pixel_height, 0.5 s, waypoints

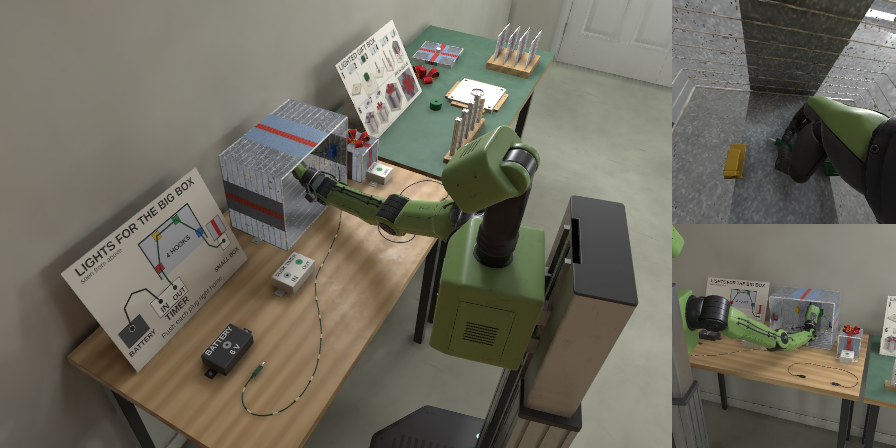R -229 984 1335, -98 11 15, -4 -91 42, 0, tips 17 35 106, 19 55 109, 7 45 63, -10 43 56. Base. Camera 1133, 0 68 73, 100 1 0

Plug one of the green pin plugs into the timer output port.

R245165173497486506500t503520487i504481485m500500500r500500500 B500500500
